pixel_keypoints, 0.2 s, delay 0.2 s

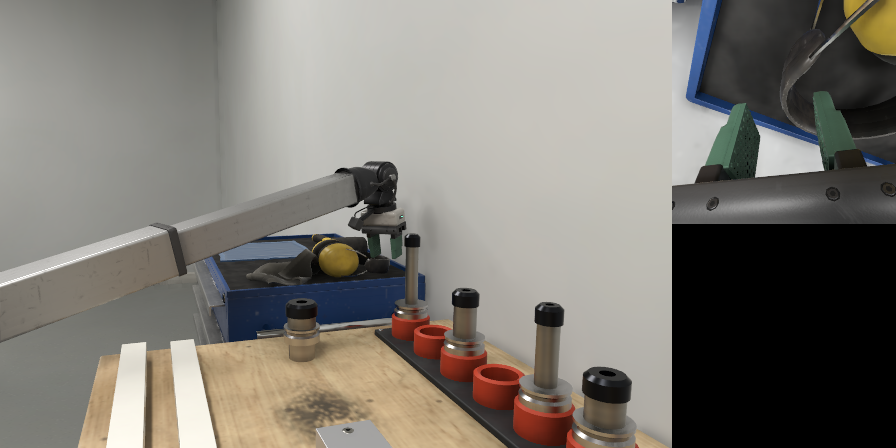R 121 66 1344, 11 97 22, -85 -2 53, 46. Camera 369, 0 -99 -14

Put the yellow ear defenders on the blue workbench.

R546491507556564509542562498
